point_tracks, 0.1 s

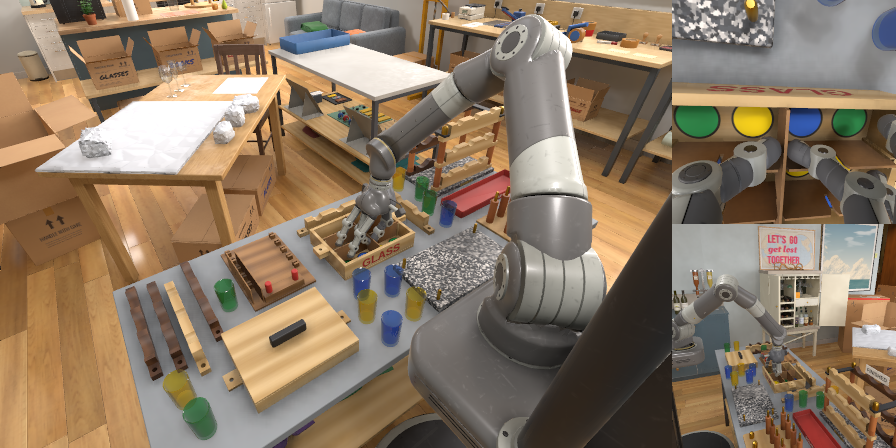R 106 40 1112, -8 83 55, -83 25 -50, 4, tips 0 -15 175, 30 95 176, 0 12 178, -30 94 176. Base. Camera 784, -3 -79 -62
0: (375.8, 202.0, 1.046)
1: (373.3, 235.3, 1.118)
2: (367.0, 237.5, 1.106)
3: (0.000, -0.015, 0.175)
4: (0.030, 0.095, 0.176)
5: (0.000, 0.012, 0.178)
6: (-0.030, 0.094, 0.176)
base: (0.000, 0.000, 0.000)

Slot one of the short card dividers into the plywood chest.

0: (375.8, 202.0, 1.046)
1: (373.8, 235.1, 1.120)
2: (366.4, 237.7, 1.105)
3: (0.000, -0.016, 0.175)
4: (0.030, 0.107, 0.170)
5: (0.000, 0.015, 0.178)
6: (-0.030, 0.108, 0.170)
